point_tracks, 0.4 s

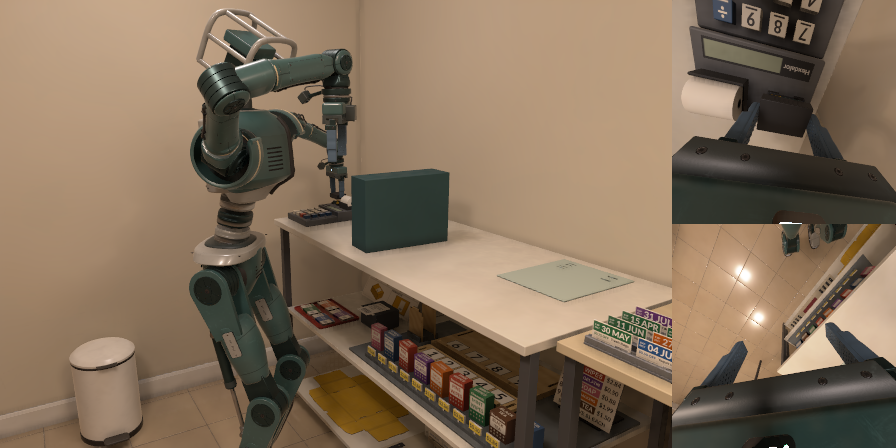R 4 -168 1344, 2 97 24, 20 -24 95, 110. L 7 -133 2444, 5 97 26, -48 -20 85, 64. Base. Camera 562, -2 -97 -24
0: (335.6, 101.3, 1.315)
1: (330.9, 156.1, 1.283)
2: (341.6, 149.4, 1.406)
10: (335.2, 165.1, 2.413)
11: (331.9, 190.9, 2.480)
12: (341.2, 194.0, 2.408)
base: (0.000, 0.000, 0.000)

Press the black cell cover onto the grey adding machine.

10: (335.4, 169.1, 2.416)
11: (332.7, 195.1, 2.479)
12: (340.8, 197.8, 2.416)
